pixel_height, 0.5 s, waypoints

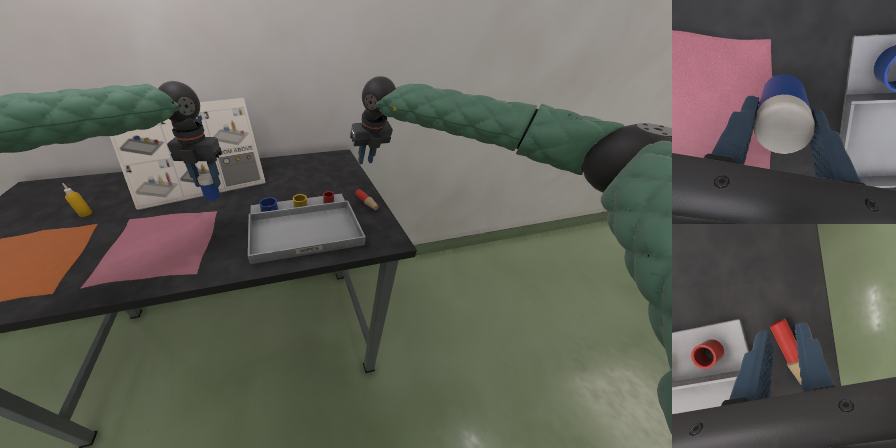R 96 376 782, -7 96 26, 97 0 25, 21. L -359 379 644, 1 100 0, 100 -1 -3, 43. Base. Camera 513, 0 64 77, 100 0 0

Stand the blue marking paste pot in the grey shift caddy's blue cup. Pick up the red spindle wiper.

R369181083520475508537 L247177132500500500495 B500500501
